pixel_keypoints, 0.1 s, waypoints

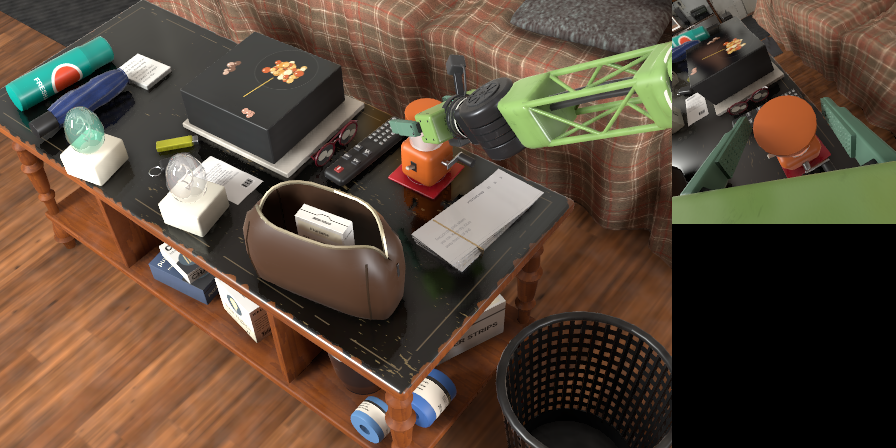R 145 -183 1442, -36 -14 92, 87 -41 27, 94. Camera 1074, -9 -68 -73

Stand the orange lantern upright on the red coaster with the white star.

R633335467566351469624310470
